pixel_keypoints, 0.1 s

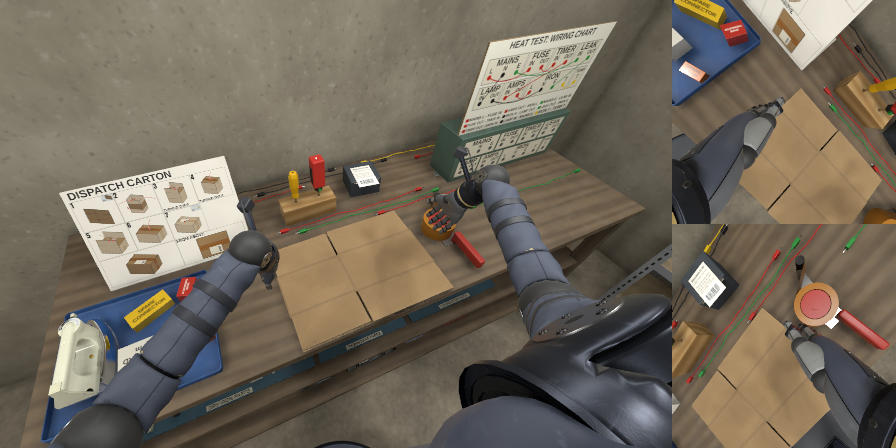R 232 -17 842, -83 44 35, 43 9 90, 29, tips 55 104 74, 26 143 97, 5 153 102, -18 145 97, -40 122 85. L -105 78 738, 64 2 77, 71 -39 -58, 29, tips 55 -104 75, 27 -141 100, 5 -153 102, -18 -145 97, -40 -123 85. Base. Head -28 48. Camera 782, 0 -67 -74

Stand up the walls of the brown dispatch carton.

R621460500579488505582491496i500500500m500500500r500500500l500500500 L419560513466544509453556514i500497496m500500500r500500500 B500500500
